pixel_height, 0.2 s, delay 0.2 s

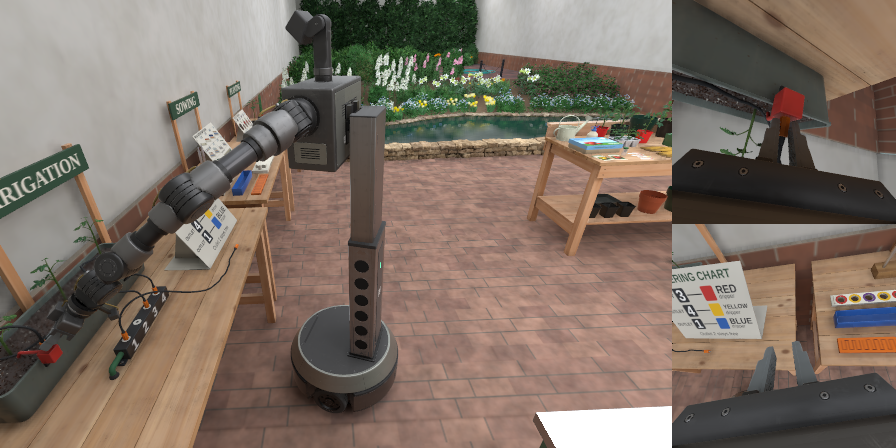R -385 508 1730, -71 69 -16, -22 0 98, 24. L -761 670 625, -71 64 -29, 37 0 -93, 13. Base. Camera 831, -1 48 88, 100 3 0

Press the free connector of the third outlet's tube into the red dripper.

R263149323500500500500 L047341163501500499487 B500500500
